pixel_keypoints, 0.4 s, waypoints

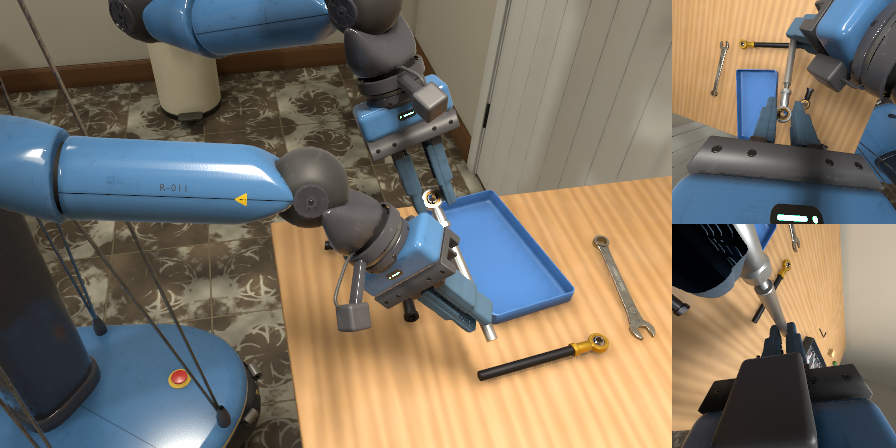R 144 92 656, 76 57 33, 61 -45 -65, 11. L 106 -31 693, 36 82 44, -93 37 6, 23. Camera 627, 0 -72 -69

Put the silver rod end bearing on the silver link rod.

R552537499628637494642627504 L560308499569470501618440500
